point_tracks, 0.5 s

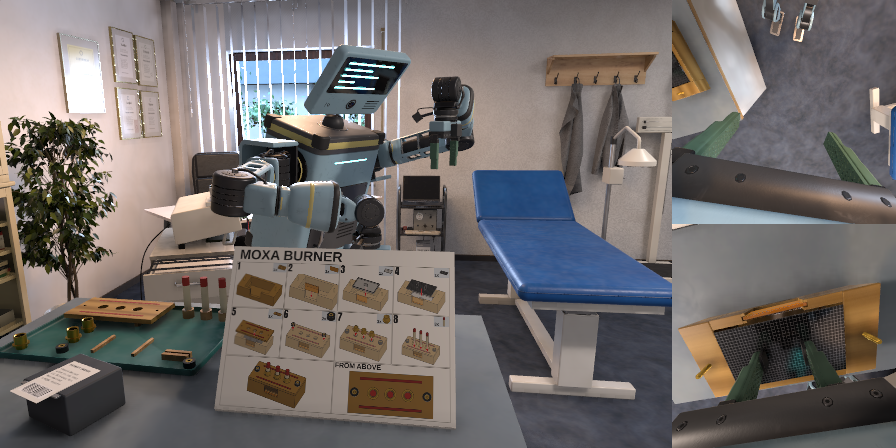R 73 172 1186, 0 98 21, -99 -2 11, 53. L 315 -177 1438, 1 98 21, 62 -17 77, 110. Base. Camera 512, -1 -98 -21
0: (365.8, 246.1, 1.162)
1: (380.5, 295.0, 1.182)
2: (350.2, 293.9, 1.191)
10: (444.5, 120.2, 1.412)
11: (452.7, 160.5, 1.488)
12: (432.7, 164.1, 1.388)
base: (0.000, 0.000, 0.000)

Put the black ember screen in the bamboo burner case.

0: (365.6, 251.0, 1.164)
1: (378.3, 299.6, 1.185)
2: (352.1, 298.6, 1.192)
10: (444.4, 120.2, 1.412)
11: (452.7, 160.5, 1.488)
12: (432.6, 164.1, 1.388)
